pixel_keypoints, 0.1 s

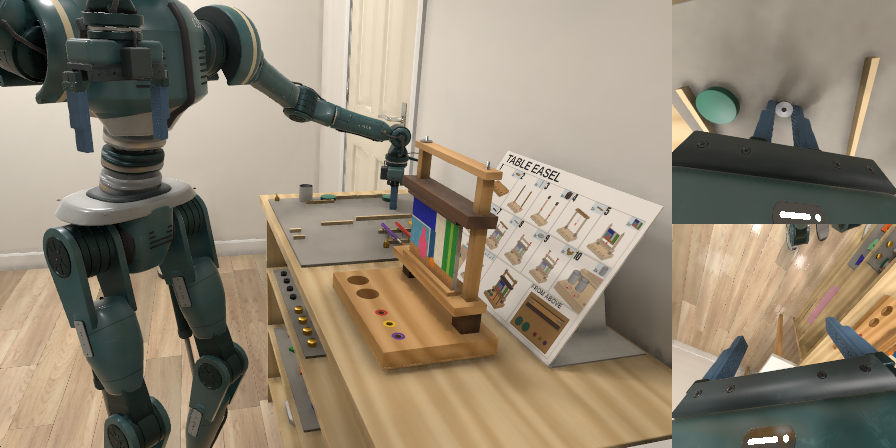R -281 -117 701, -4 94 33, 50 -27 82, 110. L 174 -61 1601, -4 94 33, -12 32 -94, 23. Base. Camera 483, 4 -94 -33

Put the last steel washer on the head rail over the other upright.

R281226500 L559409500556469506556466493
